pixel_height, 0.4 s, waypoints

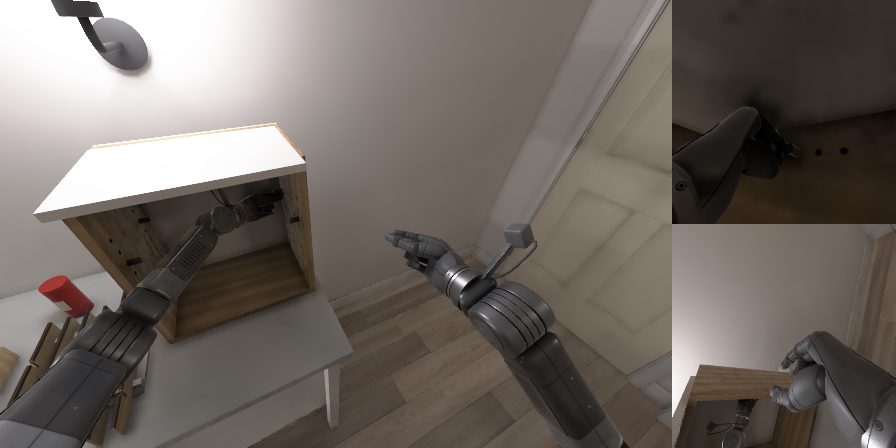R 117 318 365, -82 0 57, 51 43 75, 15, tips 15 25 124, 15 69 125, 6 43 74, -10 41 66, -21 39 59. L -172 405 656, 88 1 48, 44 -44 -79, 0, tips 9 -53 116, 19 -41 120, 7 -45 63, -10 -43 56, -22 -42 51. Base. Head 0 38. Camera 641, 0 62 78, 100 0 0

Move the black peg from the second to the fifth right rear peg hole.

R395235323500500500501t500501500i500500500m500500500r500500499l500500499 L280194237501500500511t503527505i499473507m500502508r500502507l500502506 B500500501
